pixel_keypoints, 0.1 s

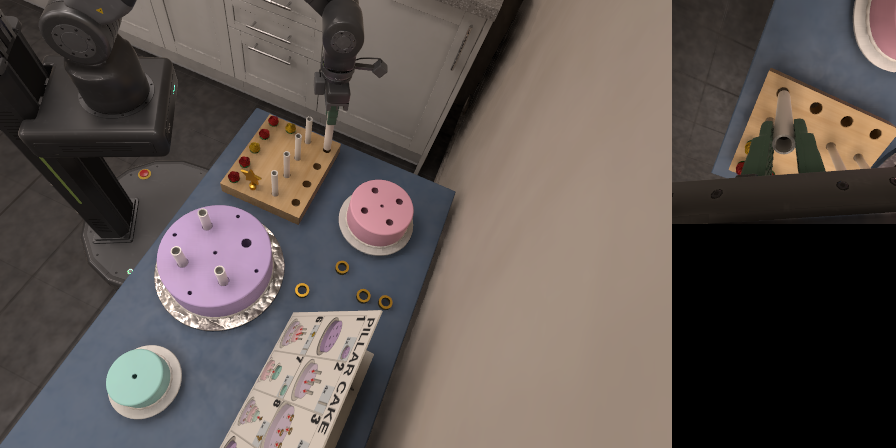R -11 -252 935, -11 47 88, 10 88 -46, 18. Base. Camera 869, 11 -47 -88

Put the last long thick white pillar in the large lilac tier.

R498258443492316448492332451 B500500500
